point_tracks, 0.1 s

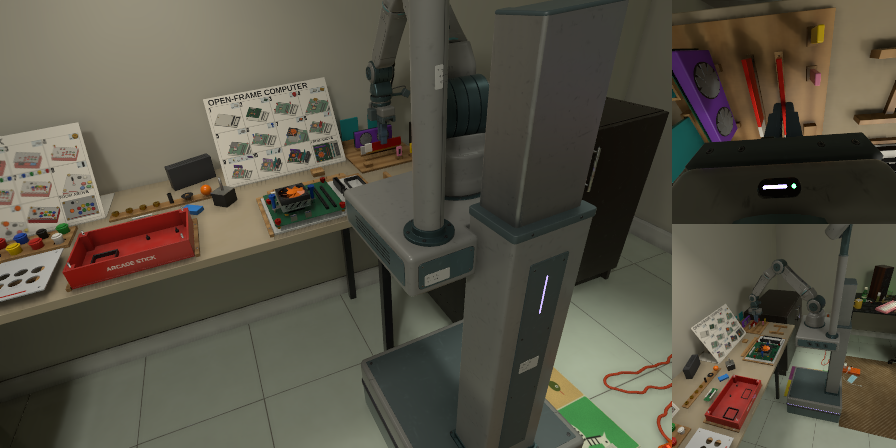R 161 -289 1340, 11 84 52, 33 47 -82, 5. Base. Camera 544, -11 -85 -52
0: (380.3, 103.6, 1.277)
1: (380.4, 137.7, 1.351)
2: (383.5, 139.8, 1.330)
base: (0.000, 0.000, 0.000)

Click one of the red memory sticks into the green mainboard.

0: (377.0, 98.3, 1.254)
1: (377.2, 133.6, 1.325)
2: (380.2, 135.2, 1.308)
